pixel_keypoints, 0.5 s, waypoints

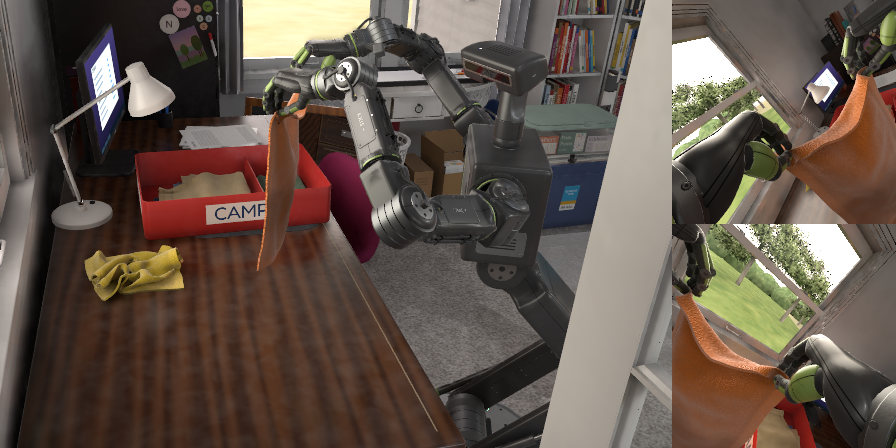R -81 -338 1676, -56 78 29, -81 -43 -40, 1, tips 19 42 122, 21 60 125, 4 57 125, -13 54 122, -27 55 109. L -115 -239 1473, -47 59 65, 66 73 -19, 0, tips 15 -43 121, 21 -59 125, 4 -58 124, -12 -54 122, -28 -56 109. Base. Camera 956, 5 -89 -45

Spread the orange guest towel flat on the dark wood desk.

R493224500468290499463285501t498509496i500490497m500497499r500500500l500500500 L470266500447332501443325500t502493497i499508497m500503499r500500500l500500500 B500501503
